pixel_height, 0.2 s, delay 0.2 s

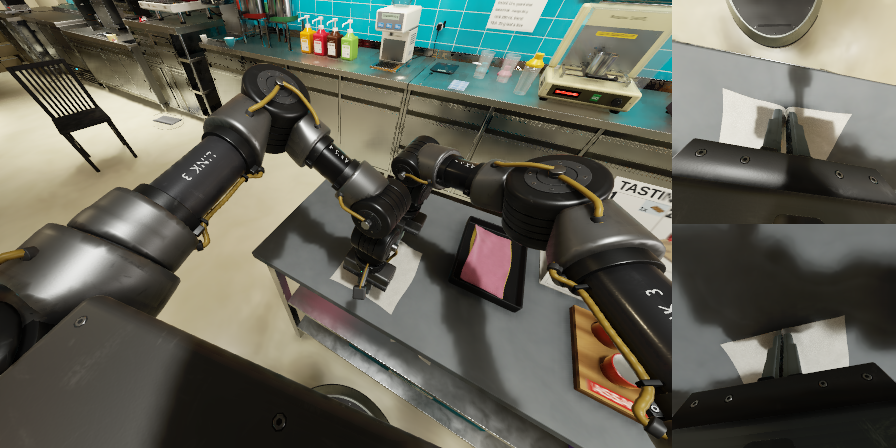R 182 567 435, 0 100 0, 83 0 -56, 2. L 75 567 278, 0 100 -1, -83 0 56, 8. Base. Head 20 49. Camera 592, 0 75 66, 100 0 0

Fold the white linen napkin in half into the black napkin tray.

R397230063500500500499 L365279063500500500497 B500500500
